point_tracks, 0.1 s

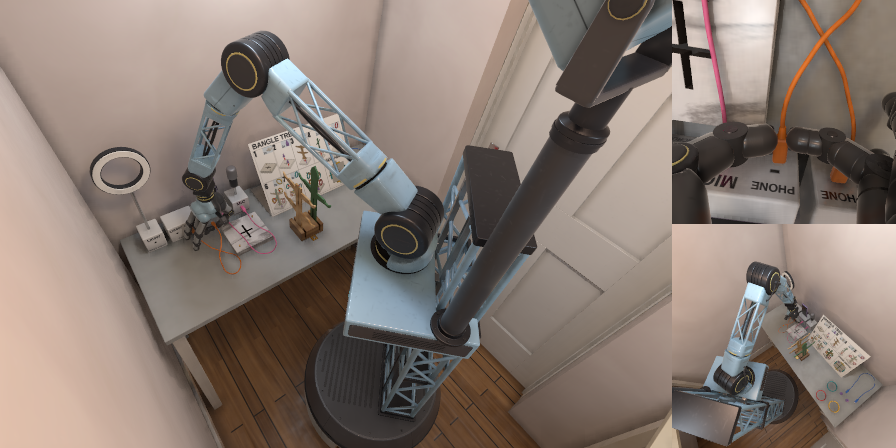R -448 15 1358, -8 61 79, -75 49 -45, 7, tips 0 -18 157, 30 95 176, 0 12 159, -30 97 176. Camera 1902, 7 -66 -74
0: (208.2, 206.1, 1.263)
1: (217.7, 225.2, 1.364)
2: (211.3, 228.8, 1.352)
3: (0.000, -0.018, 0.157)
4: (0.030, 0.095, 0.176)
5: (0.000, 0.012, 0.159)
6: (-0.030, 0.097, 0.176)

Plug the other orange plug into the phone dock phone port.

0: (208.4, 206.1, 1.274)
1: (217.0, 225.3, 1.374)
2: (212.2, 227.9, 1.365)
3: (0.000, -0.006, 0.150)
5: (0.000, -0.008, 0.148)
